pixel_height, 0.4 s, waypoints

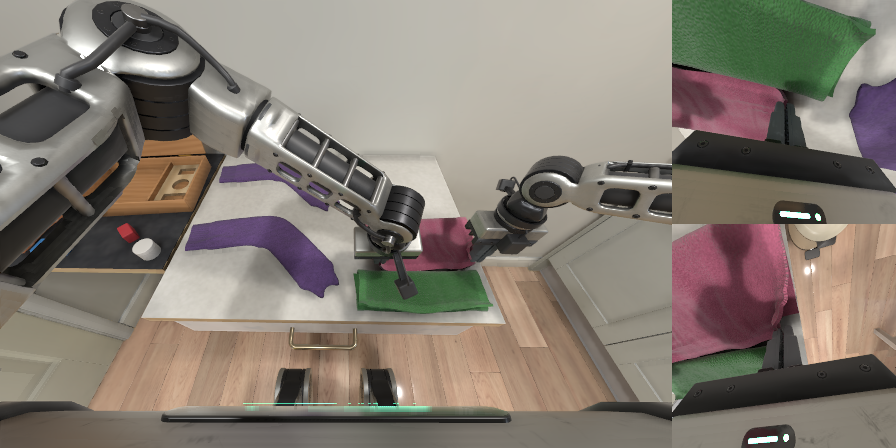R 309 430 248, -4 100 -2, 100 4 -2, 3. L 94 425 240, 7 97 24, -100 7 3, 2. Base. Head 0 52. Camera 573, 0 79 62, 100 0 0

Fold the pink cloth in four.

R483224202490500500499 L381225207485500500499 B500500500 E500500
